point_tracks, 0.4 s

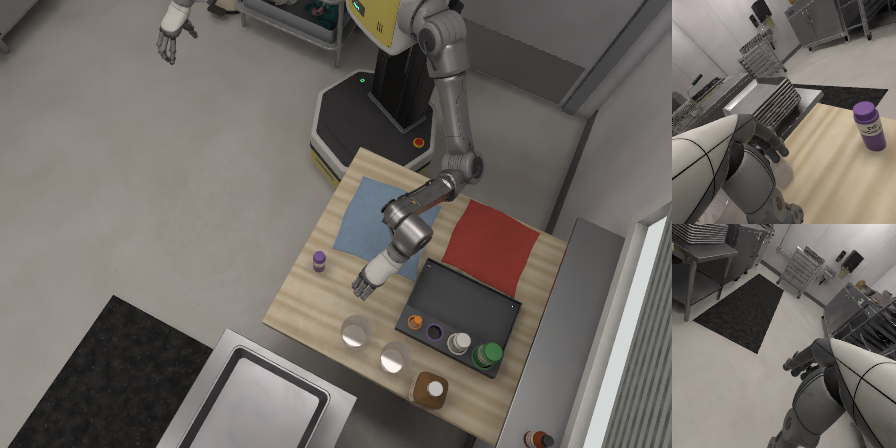R -493 -569 1671, -4 37 93, -61 73 -32, 104, tips 9 -10 133, 25 112 135, 6 113 135, -11 113 131. L 93 160 1477, -9 41 91, 73 -59 34, 64, tips 12 -11 134, 24 -91 135, 7 -91 136, -11 -91 131. Base. Camera 1578, 4 -36 -93
0: (173.2, 19.5, 1.559)
1: (195.6, 34.9, 1.690)
2: (168.8, 58.7, 1.651)
3: (0.009, -0.010, 0.133)
4: (0.025, 0.112, 0.135)
5: (0.006, 0.113, 0.135)
6: (-0.011, 0.113, 0.131)
10: (374.5, 265.1, 1.368)
11: (378.0, 270.0, 1.491)
12: (357.2, 288.5, 1.463)
13: (0.012, -0.011, 0.134)
14: (0.024, -0.091, 0.135)
15: (0.007, -0.091, 0.136)
16: (-0.011, -0.091, 0.131)
base: (0.000, 0.000, 0.000)

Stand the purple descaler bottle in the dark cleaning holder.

0: (173.2, 19.4, 1.559)
1: (195.6, 34.9, 1.690)
2: (168.8, 58.7, 1.651)
5: (0.007, 0.113, 0.135)
10: (341.5, 247.2, 1.377)
11: (348.6, 254.4, 1.499)
12: (325.2, 269.9, 1.474)
